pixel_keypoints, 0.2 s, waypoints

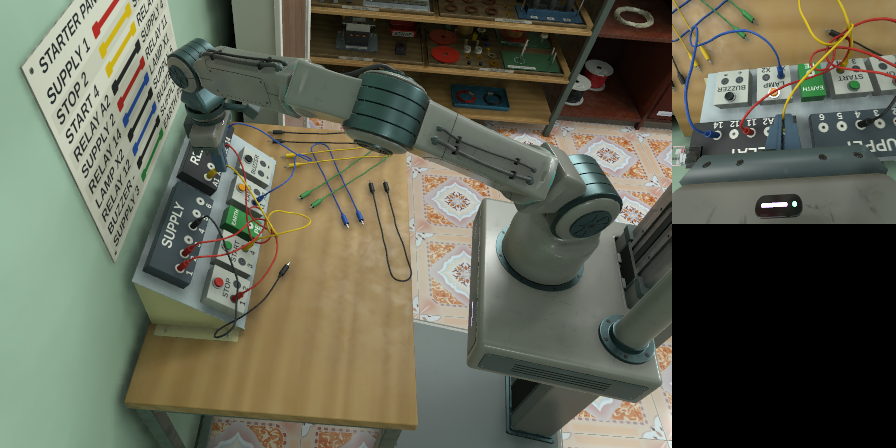R -228 -118 1017, 2 63 77, -6 77 -63, 2. Base. Camera 1692, 6 -64 -77

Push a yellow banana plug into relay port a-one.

R372338500386406498384413502
